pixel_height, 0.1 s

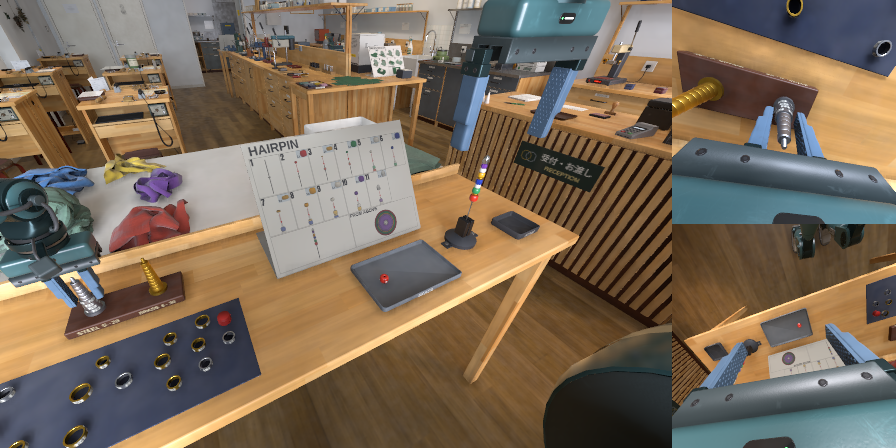R 195 104 329, 0 100 0, -93 0 -36, 110. L -472 417 349, -1 100 0, -87 -1 -50, 30. Base. Camera 475, 0 59 81, 100 0 0

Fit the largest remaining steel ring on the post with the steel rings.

R502131371 L083293062500500500507 B500500500
